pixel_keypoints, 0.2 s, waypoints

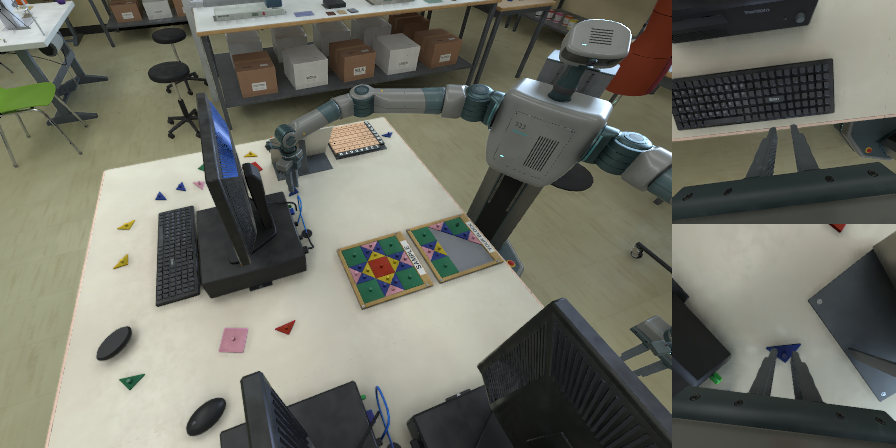R -188 -164 1358, 0 65 76, 46 -68 58, 26. L 737 365 783, 0 65 76, -36 -71 61, 26. Base. Camera 959, 0 -65 -76

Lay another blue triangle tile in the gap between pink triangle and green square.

R454414507 L824688500778699500795725500 B500500500
